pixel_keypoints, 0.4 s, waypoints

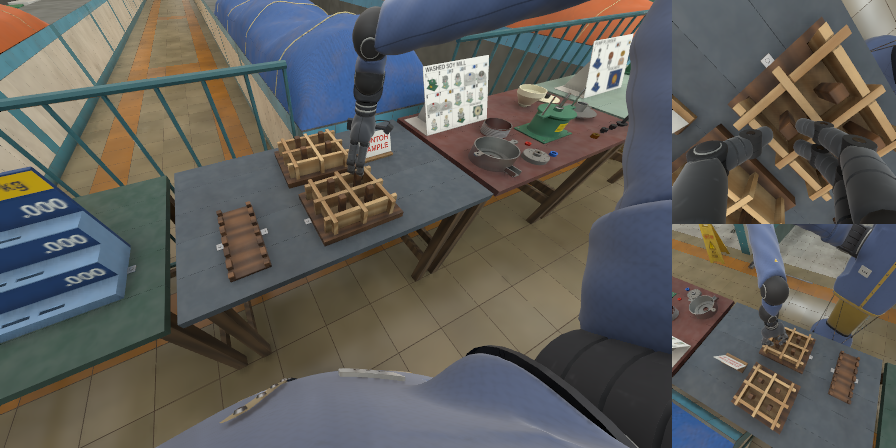R 78 -199 767, -3 65 76, -32 71 -63, 28, tips 0 -26 176, 15 24 178, -15 24 178. Base. Camera 597, 0 -64 -77

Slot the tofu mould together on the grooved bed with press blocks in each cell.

R529318397525374407522383412t500501500i500500500m500500500 B500500500
